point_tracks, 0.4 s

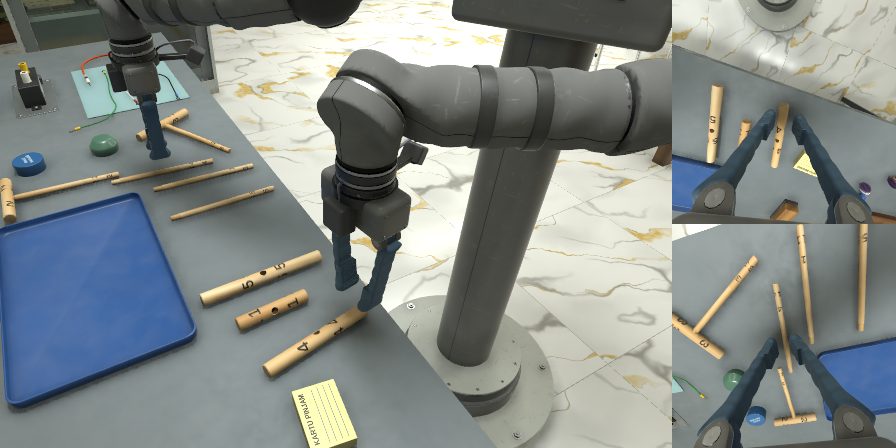R -312 -136 886, -1 76 65, 42 59 -69, 19. L 28 80 634, -1 77 64, 63 50 -59, 27. Camera 526, 1 -77 -64
0: (140.4, 80.6, 0.809)
1: (154.6, 140.0, 0.900)
2: (158.6, 150.8, 0.873)
10: (362.2, 211.4, 0.557)
11: (370.1, 297.9, 0.619)
12: (345.5, 275.9, 0.648)

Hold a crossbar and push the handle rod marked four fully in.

0: (145.1, 97.5, 0.828)
1: (158.5, 154.4, 0.919)
2: (162.5, 165.2, 0.891)
10: (361.8, 231.2, 0.576)
11: (369.6, 313.0, 0.639)
12: (345.4, 291.3, 0.667)
